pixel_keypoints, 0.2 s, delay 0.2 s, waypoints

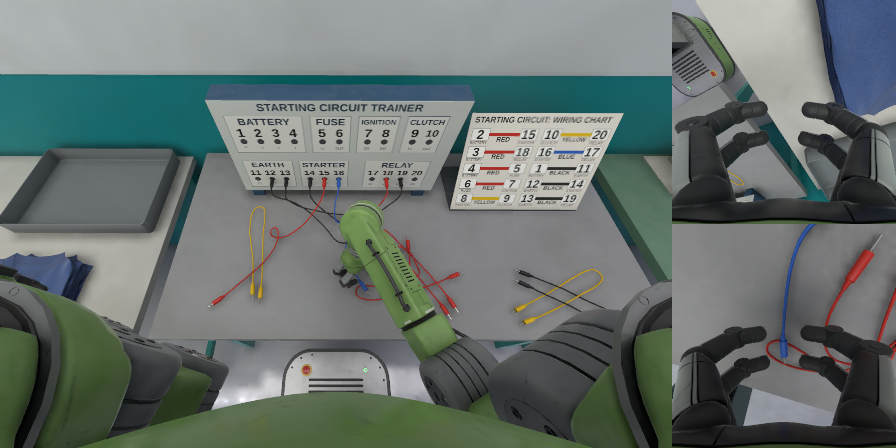R 63 137 764, 4 55 83, 86 -44 25, 33, tips 19 -24 131, 18 24 131, -18 24 130, -18 -24 131. L -642 174 610, 4 44 90, -89 -39 23, 33, tips 19 25 131, 18 -24 131, -18 -24 131, -18 24 131. Base. Head 0 60. Camera 1592, 0 -50 -87

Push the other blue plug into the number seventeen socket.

R524554530516587528528576524t500506500i500495500m500495500r500505500 L150597500206608498219622501i500500500m500500500r500500500 B500500500 E503498
